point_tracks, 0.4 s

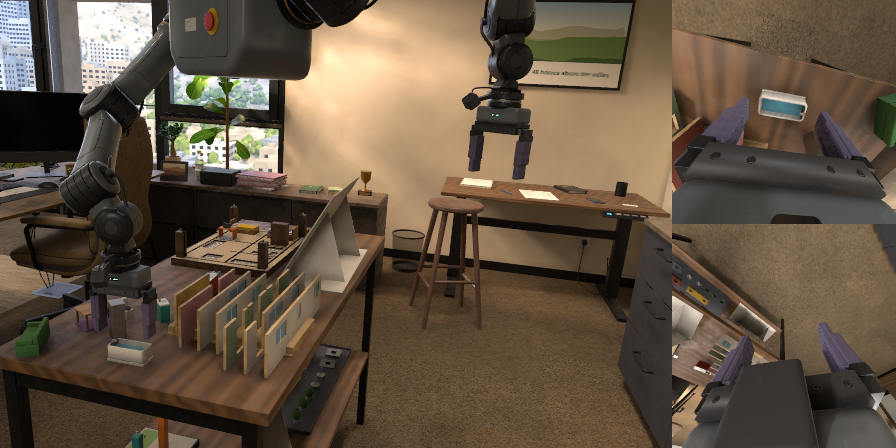R 324 -111 1057, -5 97 25, 63 23 -74, 94. L -408 199 1011, -5 96 26, -98 -10 19, 94. Base. Camera 544, 5 -97 -25
0: (502.8, 107.6, 1.027)
1: (471.8, 164.2, 1.100)
2: (520.0, 172.6, 1.015)
10: (120.8, 267.2, 0.980)
11: (98.0, 321.5, 1.022)
12: (150.7, 329.9, 1.000)
base: (0.000, 0.000, 0.000)

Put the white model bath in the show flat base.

0: (502.8, 107.6, 1.027)
1: (471.7, 164.2, 1.100)
2: (520.0, 172.6, 1.015)
10: (121.1, 274.7, 0.983)
11: (98.2, 328.7, 1.024)
12: (150.8, 337.2, 1.002)
